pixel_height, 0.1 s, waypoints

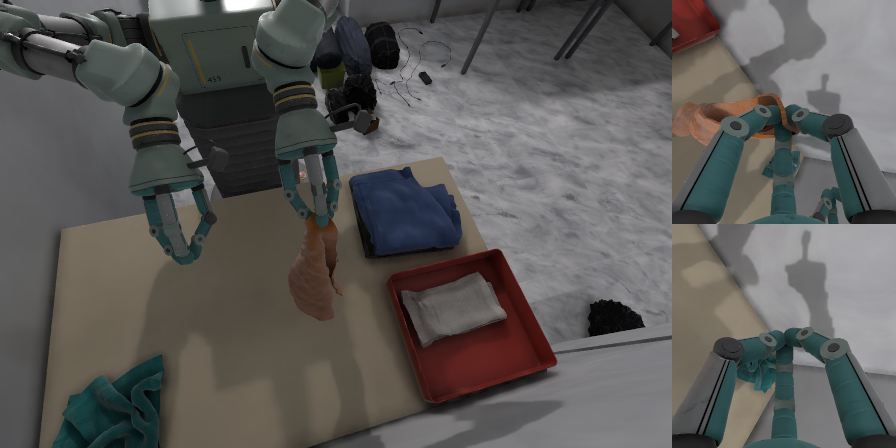R -190 450 170, 23 52 -82, -74 -45 -50, 0, tips 0 -7 145, 8 4 147, -6 4 148. L -2 431 225, 23 53 -82, 14 -85 -51, 1, tips 0 9 147, 6 -6 148, -7 -5 148. Base. Camera 897, 4 90 44, 100 -5 0

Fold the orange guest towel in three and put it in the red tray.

R186252447501500500500t500502500i493497497m506498497 L320215466501500499536t500473481i466522469m532520470 B500499500
